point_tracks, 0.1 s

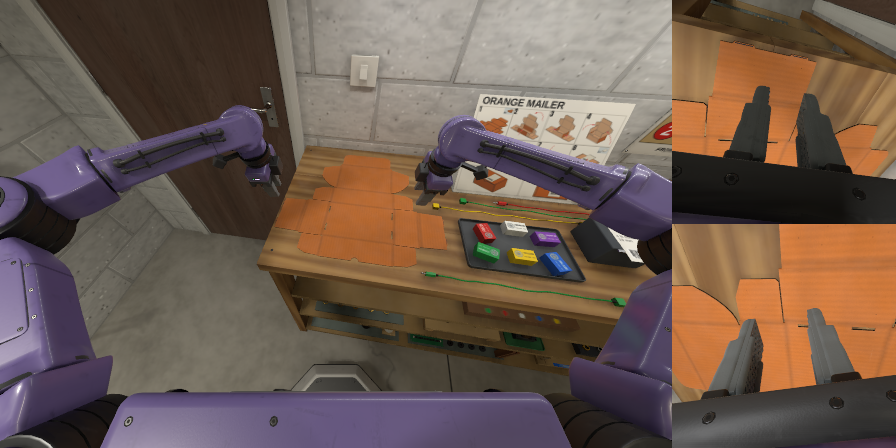R 241 -84 633, -2 41 91, -7 91 -41, 40. L -175 -103 635, 6 41 91, 5 -91 41, 26. Base. Head 0 52. Camera 558, 0 -61 -79
0: (439.5, 166.1, 0.524)
1: (419.4, 184.3, 0.645)
2: (421.3, 202.5, 0.621)
10: (257.4, 158.0, 0.526)
11: (274.6, 179.9, 0.645)
12: (271.9, 193.6, 0.626)
base: (0.000, 0.000, 0.000)
head: (-0.001, 0.909)

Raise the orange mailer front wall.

0: (443.3, 172.8, 0.570)
1: (426.3, 192.2, 0.687)
2: (426.7, 201.8, 0.673)
10: (273.8, 159.1, 0.576)
11: (286.3, 182.5, 0.690)
12: (285.0, 188.0, 0.682)
head: (0.001, 0.907)
